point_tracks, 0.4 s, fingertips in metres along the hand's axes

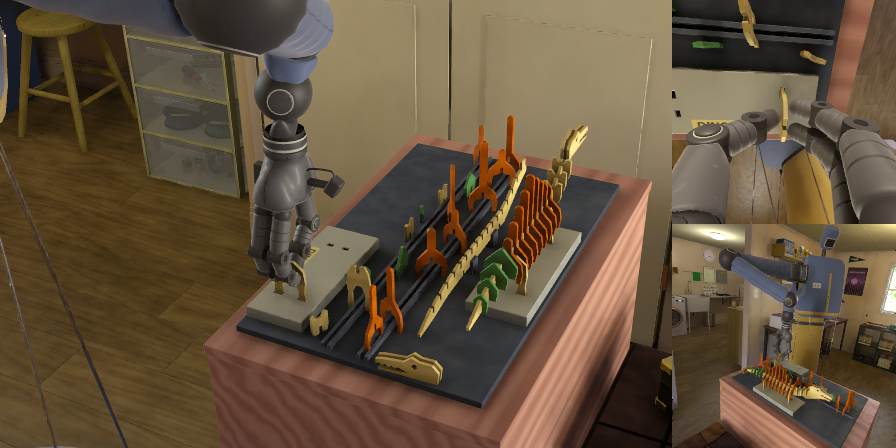R -67 60 1501, 1 88 47, -49 41 -77, 9, tips 0 -16 176, 15 15 178, -15 15 178. Base. Camera 927, -5 -85 -53
0: (285.8, 189.5, 1.445)
1: (293.7, 260.4, 1.512)
2: (283.1, 269.4, 1.490)
3 thumb: (0.000, -0.016, 0.176)
4 index: (0.015, 0.015, 0.178)
5 middle: (-0.015, 0.015, 0.178)
base: (0.000, 0.000, 0.000)

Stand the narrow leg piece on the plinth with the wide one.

0: (305.0, 167.1, 1.422)
1: (313.1, 238.9, 1.493)
2: (301.1, 250.1, 1.465)
3 thumb: (0.000, -0.019, 0.176)
4 index: (0.015, 0.018, 0.178)
5 middle: (-0.015, 0.018, 0.178)
